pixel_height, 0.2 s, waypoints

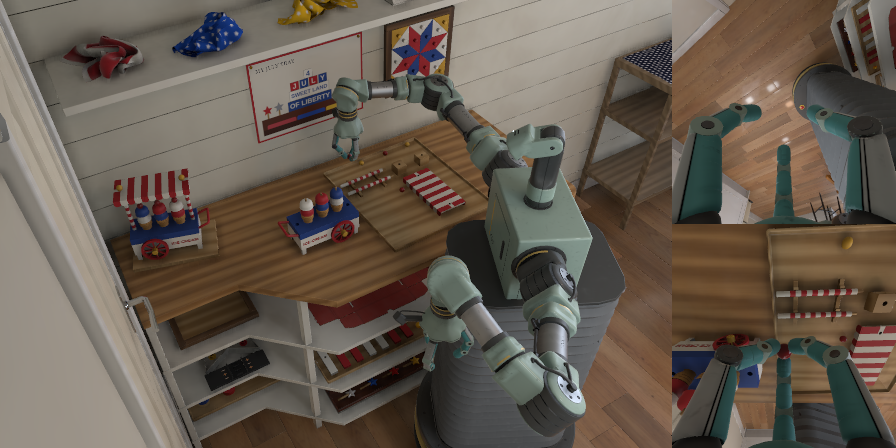R -10 1214 1635, 0 100 0, 100 0 -3, 13, tips 0 -14 146, 12 7 146, -13 7 146. L 175 1116 778, 0 100 0, -44 0 90, 60, tips 0 38 147, 33 -18 146, -33 -19 147. Base. Camera 1395, -3 68 73, 100 4 0

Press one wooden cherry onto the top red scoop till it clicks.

R339162199500500500488t500512494i485492491m516493491 L438351278500500500501t500500499i500500500m500501500 B500500500
